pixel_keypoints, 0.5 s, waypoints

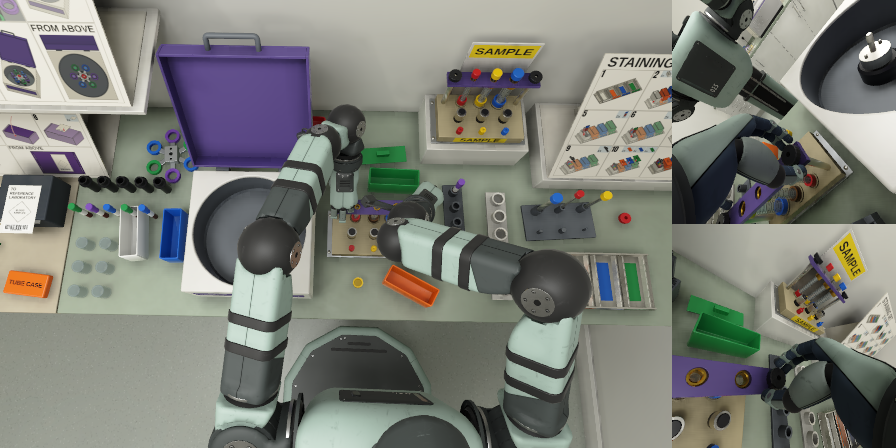R 173 -39 933, -1 26 97, 63 -75 20, 32, tips 13 17 105, 20 62 105, 6 62 105, -8 34 55. L 4 -43 935, -2 25 97, -1 -97 25, 32, tips 13 -17 105, 20 -61 105, 5 -61 105, -8 -34 55. Base. Camera 1036, 0 -25 -97

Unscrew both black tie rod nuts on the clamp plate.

R591443500574481501583462498t500508500i500492500m499492500r500500499 L502441500501457498501481502t500491500i500508500m500507500r500500500 B500500500
